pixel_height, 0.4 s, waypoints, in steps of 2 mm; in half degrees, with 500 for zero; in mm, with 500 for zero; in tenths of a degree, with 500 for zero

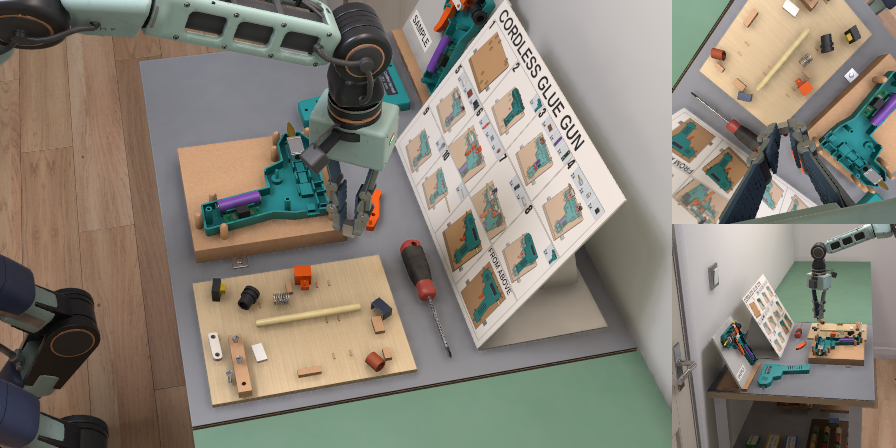R 43 942 883, 1 100 0, -94 1 34, 15. Base. Camera 1880, 2 73 68, 100 -3 0

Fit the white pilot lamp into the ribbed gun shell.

R326168465501586501495 B500500500
